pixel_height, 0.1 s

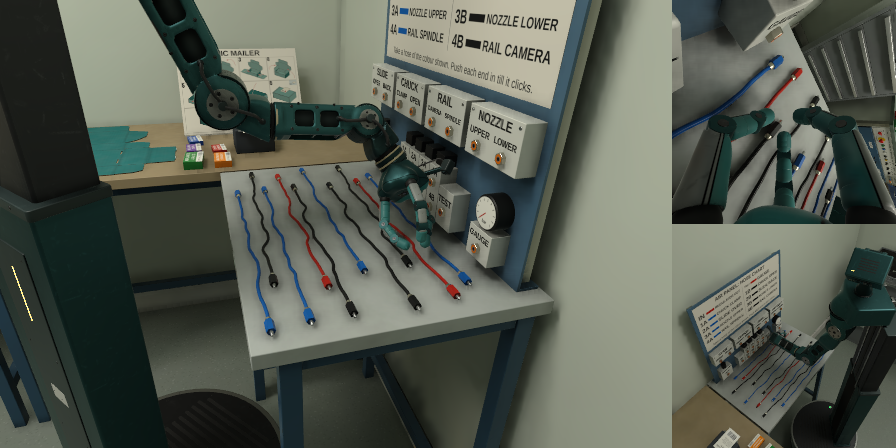R 154 395 717, 19 64 -74, -76 -38 -52, 26, tips 0 -22 152, 18 11 152, -18 11 153. Base. Camera 444, 1 46 89, 100 -2 0

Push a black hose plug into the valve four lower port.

R413240049500500500501t500500500i500500500m500500500 B500500500
